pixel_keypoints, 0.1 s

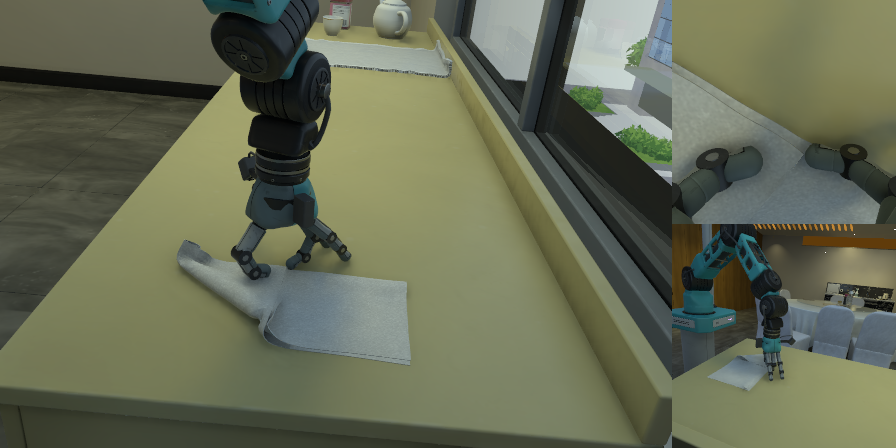R -69 57 732, -8 89 45, 79 -22 57, 23, tips 0 -20 107, 19 86 109, 0 18 109, -19 86 109. Camera 385, 8 -89 -45

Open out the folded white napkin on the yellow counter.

R446435501426580501453568498t500503500i500500500m500498500r500500500
